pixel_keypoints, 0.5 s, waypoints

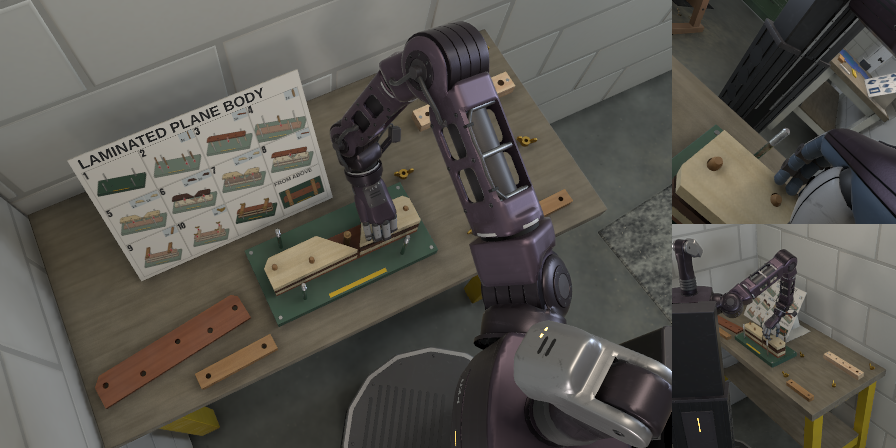R 80 -9 1150, -2 35 94, 43 85 -31, 36, tips 13 14 105, 18 63 105, 3 62 104, -11 64 102, -23 66 92. Base. Camera 1177, 1 -35 -94

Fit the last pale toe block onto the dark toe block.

R548461520534478518549519517t499502500i500501500m500501501r500500500l500500500 B499500499
